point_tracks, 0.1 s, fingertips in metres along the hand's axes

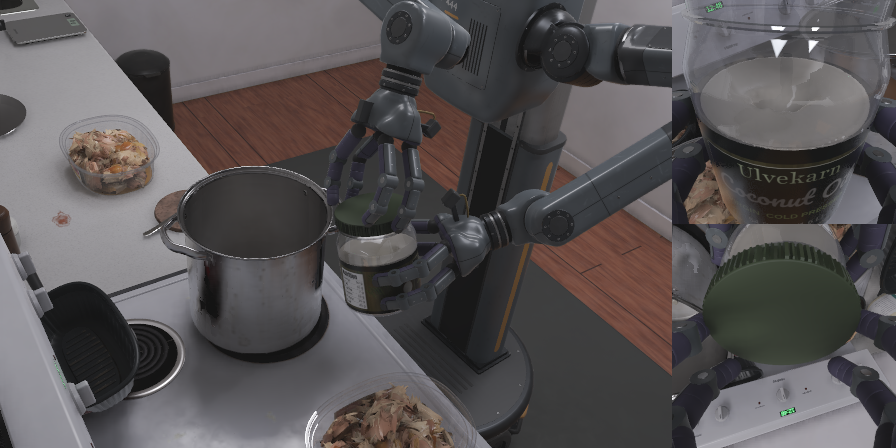R 41 -26 1114, -28 94 19, 51 32 -80, 110, tips 22 -66 175, 22 64 175, -22 49 176, -22 -50 176. L 69 74 1174, -94 33 1, -14 -43 89, 106, tips 22 63 176, 22 -62 177, -22 -63 176, -22 64 176. Camera 1006, 6 -79 -61
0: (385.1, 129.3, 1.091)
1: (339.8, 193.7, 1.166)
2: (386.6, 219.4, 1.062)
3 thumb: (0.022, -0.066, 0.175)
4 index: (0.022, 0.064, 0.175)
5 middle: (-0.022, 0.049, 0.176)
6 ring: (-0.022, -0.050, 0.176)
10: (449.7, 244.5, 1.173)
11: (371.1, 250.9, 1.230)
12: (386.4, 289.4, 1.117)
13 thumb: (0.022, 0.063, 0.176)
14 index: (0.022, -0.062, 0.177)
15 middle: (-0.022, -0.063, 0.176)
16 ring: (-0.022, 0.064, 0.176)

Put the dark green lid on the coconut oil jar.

0: (385.7, 128.9, 1.091)
1: (342.7, 194.7, 1.161)
2: (384.3, 217.4, 1.069)
3 thumb: (0.022, -0.062, 0.176)
4 index: (0.022, 0.058, 0.176)
10: (450.3, 242.7, 1.172)
11: (372.4, 251.2, 1.223)
12: (386.0, 284.9, 1.123)
13 thumb: (0.022, 0.035, 0.174)
14 index: (0.022, -0.018, 0.171)
15 middle: (-0.022, -0.019, 0.170)
16 ring: (-0.022, 0.019, 0.170)
